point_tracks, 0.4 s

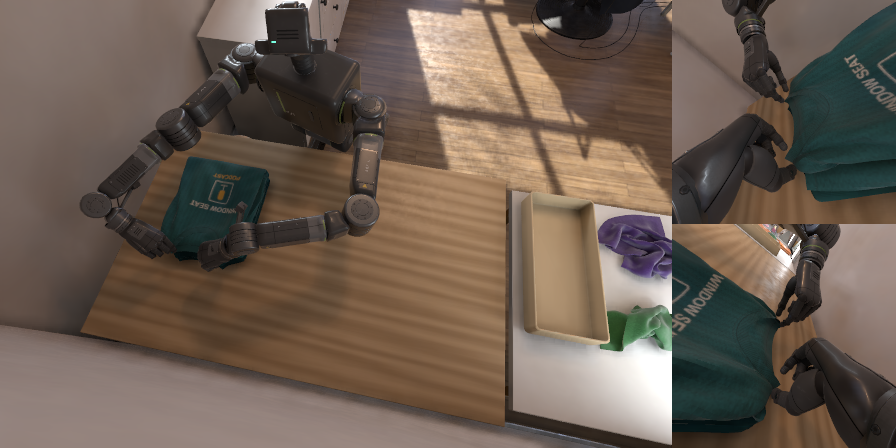R -512 69 1048, 12 46 88, 86 40 -32, 14, tips 15 28 124, 15 68 126, 6 44 73, -10 40 63, -21 39 58. L -351 102 1033, -9 40 91, 100 0 10, 13, tips 15 -27 124, 15 -67 125, 6 -43 73, -10 -40 65, -22 -40 57. Base. Camera 1070, -1 -40 -92
0: (142.9, 228.3, 0.942)
1: (163.1, 243.4, 1.053)
2: (170.8, 248.0, 1.043)
3: (0.015, 0.028, 0.124)
4: (0.015, 0.068, 0.126)
5: (0.006, 0.044, 0.073)
6: (-0.010, 0.040, 0.063)
7: (-0.021, 0.039, 0.058)
10: (208.3, 243.1, 0.924)
11: (223.7, 257.0, 1.035)
12: (212.5, 257.1, 1.032)
13: (0.015, -0.027, 0.124)
14: (0.015, -0.067, 0.125)
15: (0.006, -0.043, 0.073)
16: (-0.010, -0.040, 0.065)
17: (-0.022, -0.040, 0.057)
base: (0.000, 0.000, 0.000)

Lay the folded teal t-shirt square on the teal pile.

0: (142.5, 228.2, 0.942)
1: (162.7, 243.3, 1.054)
2: (170.4, 247.9, 1.043)
3: (0.015, 0.027, 0.124)
4: (0.015, 0.066, 0.125)
5: (0.006, 0.043, 0.074)
6: (-0.010, 0.040, 0.066)
7: (-0.021, 0.039, 0.059)
10: (209.4, 243.5, 0.923)
11: (224.8, 257.3, 1.034)
12: (213.5, 257.4, 1.031)
14: (0.014, -0.067, 0.125)
15: (0.006, -0.043, 0.074)
17: (-0.021, -0.040, 0.058)
